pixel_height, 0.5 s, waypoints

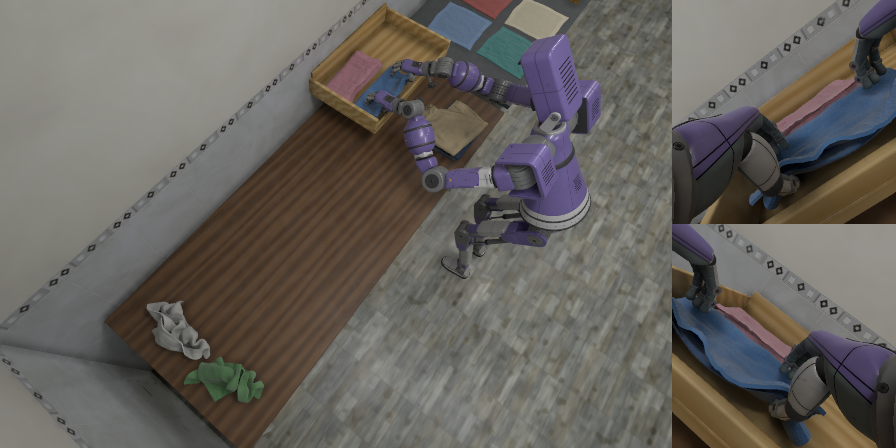R 307 1382 1335, -38 91 19, -82 -42 39, 42, tips 15 18 124, 21 75 125, 4 74 125, -13 75 121. L 203 1383 1183, -32 91 28, 68 42 -59, 42, tips 15 -18 124, 21 -75 126, 4 -74 125, -12 -74 122. Base. Camera 1583, 2 91 41, 100 -2 0

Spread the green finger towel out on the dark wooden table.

R399078206501500501498t500502500i500499500m500501500r500500500 L377105205500500500499t500499500i500500500m500500500r500499500 B500500500
